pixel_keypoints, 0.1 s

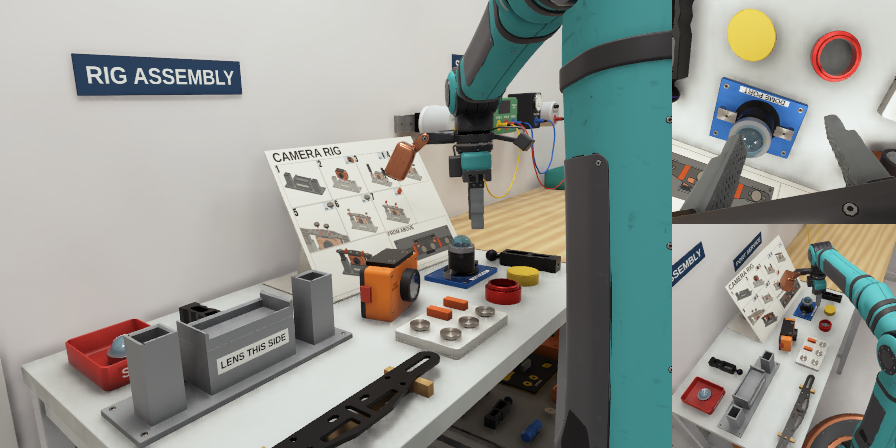R 254 -12 924, 8 97 22, -19 23 -95, 67. Camera 323, -5 -98 -21

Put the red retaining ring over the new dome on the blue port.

R658428450661522445652540456
